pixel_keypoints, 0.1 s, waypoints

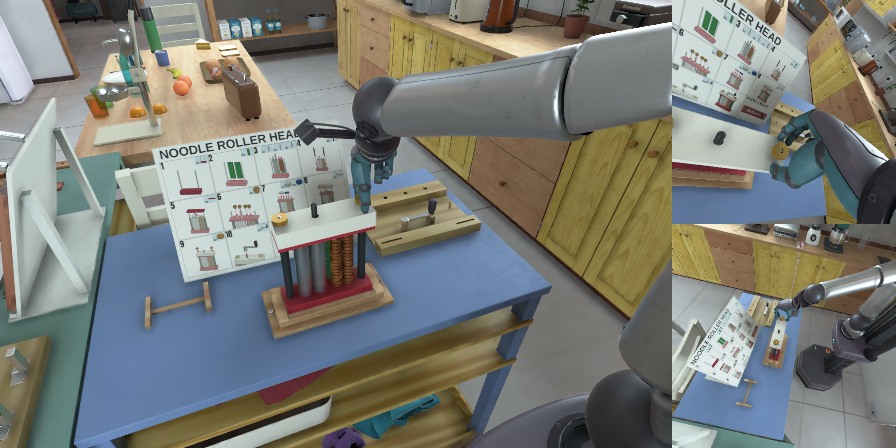R 50 -48 718, 5 80 60, -3 -60 80, 37, tips 15 21 124, 23 72 126, 6 72 125, -10 39 64, -22 39 59. Base. Camera 645, -3 -79 -61

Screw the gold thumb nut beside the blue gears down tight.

R526366497533468506519448494t500500500i500500499m500500500r500501502l500500500 B500500500
